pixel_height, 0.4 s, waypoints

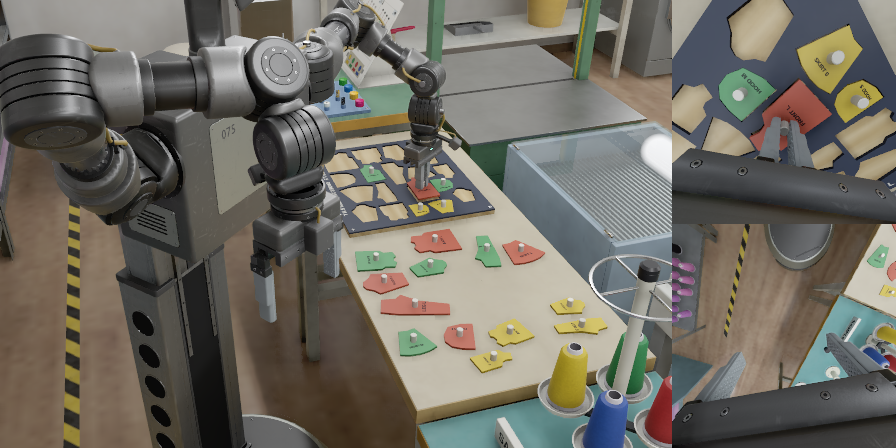R -54 599 790, 0 100 0, 65 0 76, 110. L 210 994 1762, 0 100 0, -63 0 -77, 11. Base. Camera 1033, -1 54 84, 100 1 0

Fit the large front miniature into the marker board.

R300288434500501500500 L421185029500500500489
